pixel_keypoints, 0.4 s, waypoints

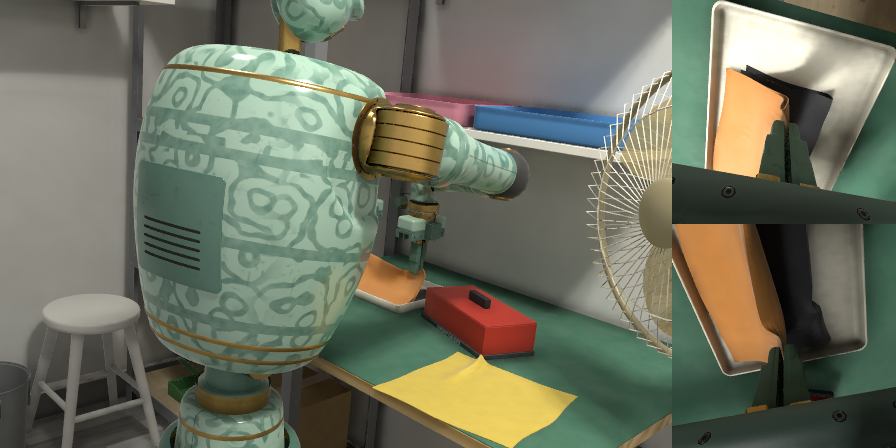R 180 99 1600, -9 97 23, 73 -9 67, 3. L 52 60 1730, -8 97 21, 73 -9 68, 2. Base. Camera 519, 8 -97 -22

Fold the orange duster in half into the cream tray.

R590500513580577511588575514 L530475511528545510524547513
